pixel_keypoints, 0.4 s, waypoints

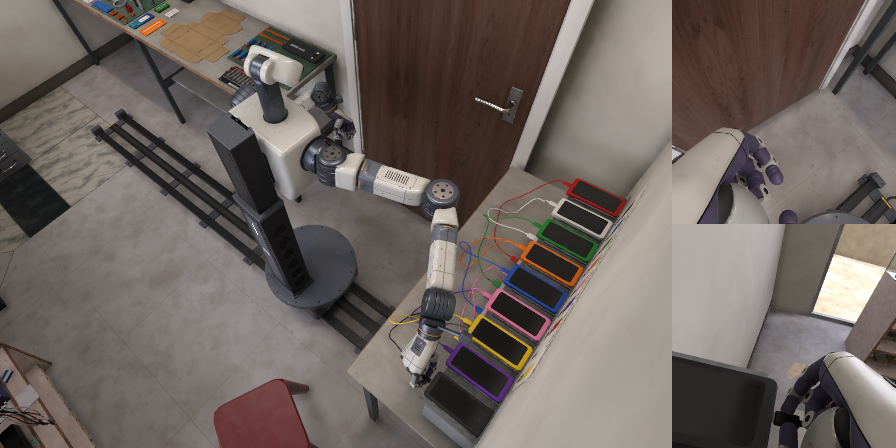R 242 412 1123, 31 77 56, -78 55 -31, 0, tips 13 38 105, 18 59 109, 7 45 62, -10 43 56, -22 41 51. L 36 -352 1803, 2 96 26, -81 17 -56, 14, tips 17 -26 106, 17 -67 108, 7 -43 74, -10 -40 66, -21 -39 60. Base. Camera 2104, -10 -54 -84

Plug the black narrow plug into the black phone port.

R583694498594730498589737498t509526480i508470474m500500500r500500500l501500501 L507331500503375498512375502t500501501i500500500m500500500r500500500l501500499 B500500500
